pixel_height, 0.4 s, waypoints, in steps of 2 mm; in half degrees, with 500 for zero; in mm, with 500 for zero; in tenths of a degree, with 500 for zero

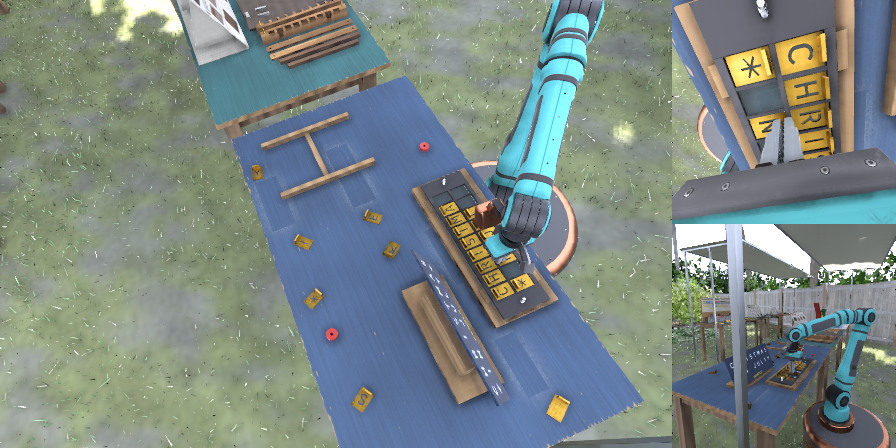R 329 1024 446, 0 100 0, -93 0 -37, 3. Base. Camera 1918, -9 87 49, 99 10 0

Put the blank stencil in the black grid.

R499257448500500500521 B500500500
